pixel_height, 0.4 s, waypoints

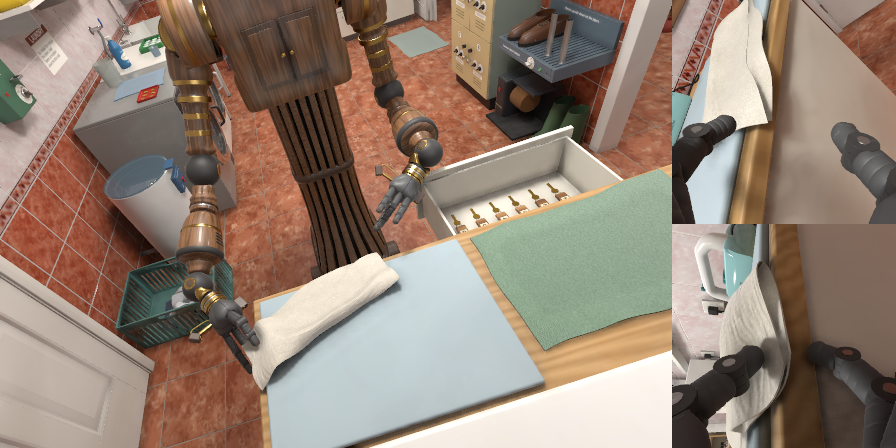R -365 749 375, 71 17 -68, -30 95 -7, 31, tips 0 -24 143, 23 88 140, 0 25 145, -23 90 139. L -47 716 662, -66 35 -66, -18 79 59, 69, tips 0 44 145, 23 -103 129, 0 -43 147, -23 -103 129. Camera 934, -17 71 68, 97 23 0

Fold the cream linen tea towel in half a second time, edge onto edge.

R254343192498500507483t500509498i500490505m500482495r500494503 L379223218500499500501t500500500i500500500m500500500r500500500
